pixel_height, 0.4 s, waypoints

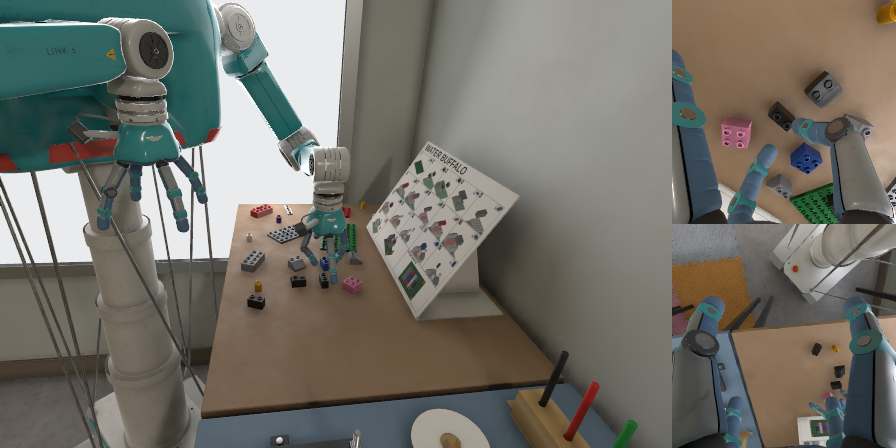R -250 229 511, 0 100 0, 66 0 75, 126, tips 0 -73 123, 72 0 123, 0 72 123, -72 0 123. L 0 416 703, 0 100 -1, -98 0 -22, 24, tips 0 19 123, 96 0 109, 0 -19 123, -96 0 109. Base. Camera 478, 3 42 91, 100 -6 0

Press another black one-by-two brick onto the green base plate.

R156207249 L323271034500499500504t500502500i499500501m500498500r501500501 B500500500
